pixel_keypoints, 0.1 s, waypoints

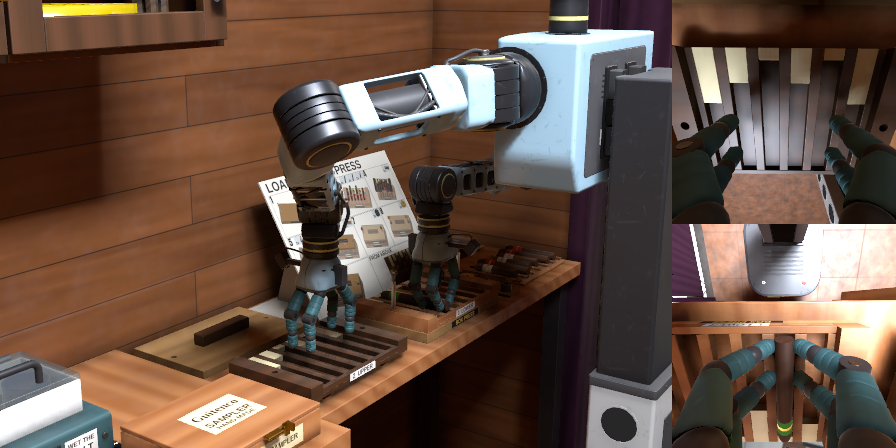R 186 143 1721, 5 97 23, -60 21 -77, 15, tips 19 -15 131, 19 16 130, -19 16 131, -19 -15 131. L -24 180 1526, 1 97 25, 60 -20 77, 86, tips 19 51 131, 19 -51 131, -19 -51 131, -19 52 131. Base. Camera 617, -1 -97 -25

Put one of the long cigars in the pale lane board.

R596519500604608501592616498t500496500i500504500m500504500r500496500 L484556500504647500465674500t500500500i500499500m500500500r500500500 B501500500
